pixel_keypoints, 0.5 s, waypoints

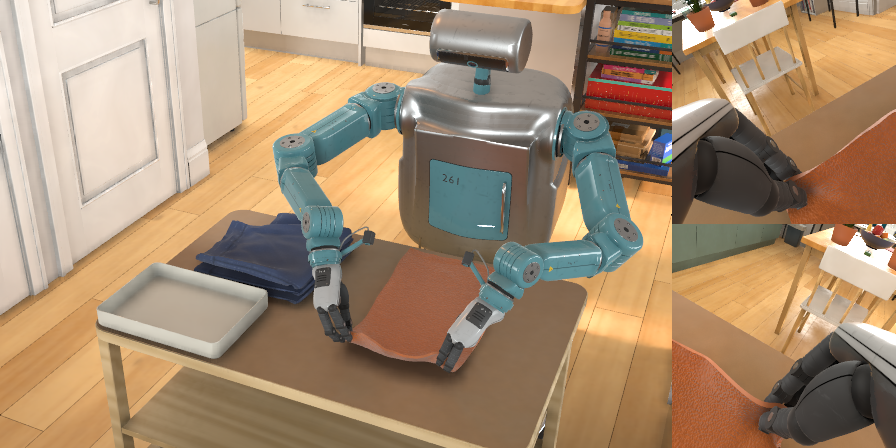R 20 212 1661, 35 88 32, -34 44 -83, 0, tips 15 38 125, 20 52 125, 4 50 127. L 202 251 1588, -32 73 60, 50 -41 76, 0, tips 14 -39 126, 21 -52 126, 3 -51 126. Base. Camera 1829, 0 -88 -47

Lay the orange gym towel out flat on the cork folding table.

R486602492508672499505681500t502517494i499490496m501493496 L626654494608710499602723497t502481493i499514494m501506497 B500500500
